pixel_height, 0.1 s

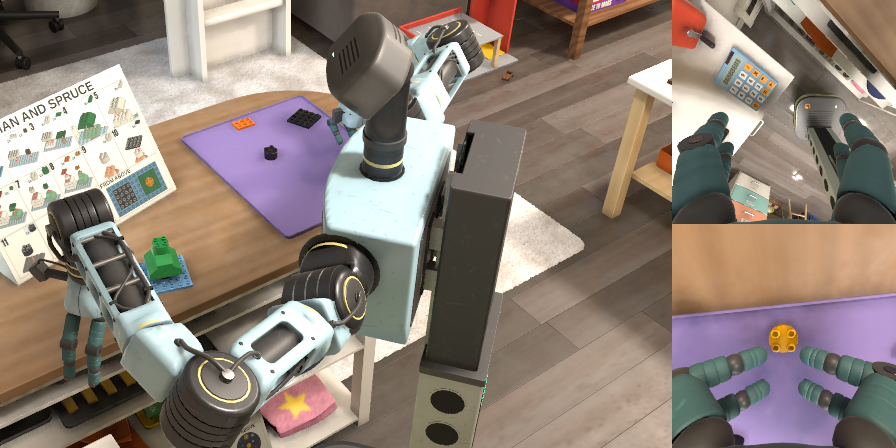R 78 1211 1776, 0 100 -1, 53 -1 -85, 27, tips 18 -22 108, 19 21 108, -19 21 108, -19 -21 108. L -297 945 887, 0 100 0, 27 0 96, 112, tips 19 66 131, 19 -66 131, -19 -66 131, -19 66 131. Base. Camera 1231, 2 63 78, 100 -3 0

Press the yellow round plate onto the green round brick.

R350155000500500500501t500500501i500501501m500500501r500500501 L103340287 B500500500
